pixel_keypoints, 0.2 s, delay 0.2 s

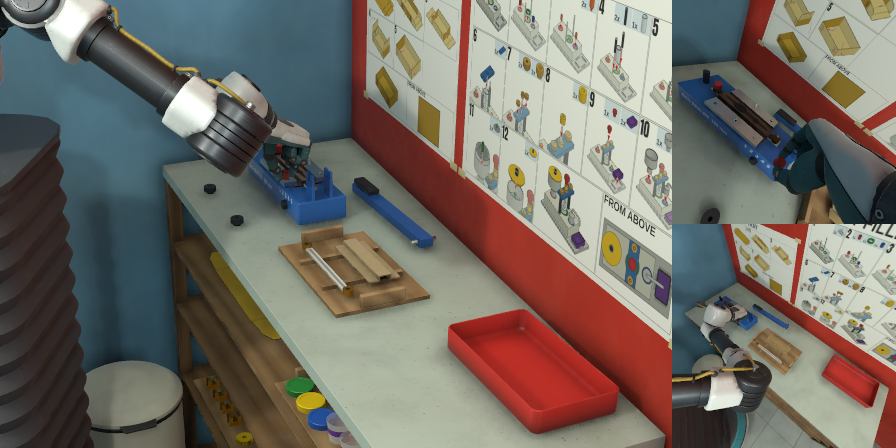R -95 -96 2009, -1 83 56, 81 -33 49, 3, tips 16 34 124, 16 60 125, 7 45 62, -10 43 56, -22 42 51. Base. Camera 859, 0 -91 -42

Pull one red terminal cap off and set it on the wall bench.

R425392499427479498435474496t501513496i502487495m500500501r500500500l500500500 B500500500
